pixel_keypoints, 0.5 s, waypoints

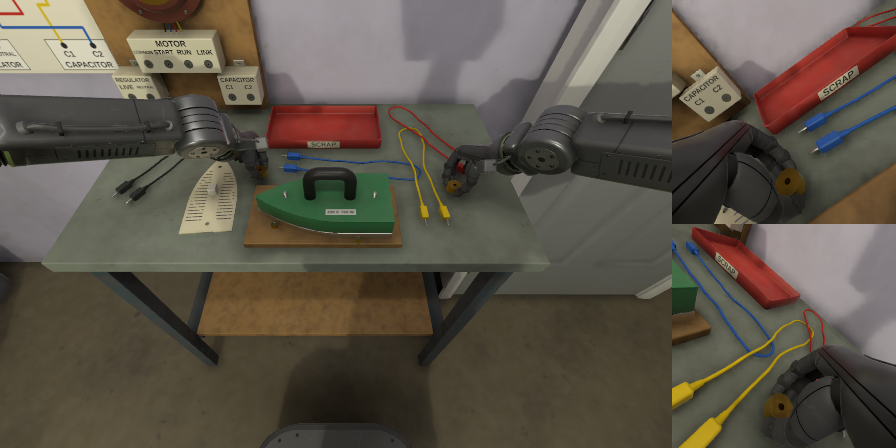R 228 -75 606, -15 63 77, -26 -77 58, 21, tips 13 22 105, 20 54 106, 5 56 105, -8 35 48, -18 35 44. L -152 -107 630, 16 59 79, 0 80 -60, 21, tips 12 -22 104, 20 -55 106, 5 -55 105, -9 -36 48, -18 -35 44. Base. Head 0 52. Camera 453, 0 -61 -79

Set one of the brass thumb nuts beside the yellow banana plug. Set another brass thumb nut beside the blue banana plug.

R647367509618451515612437501t500506499i500496499m500497499r500500500l500500500 L400346507423429513425414499t501495500i500503499m500502500r500501500l500500500 B500500500 E499499
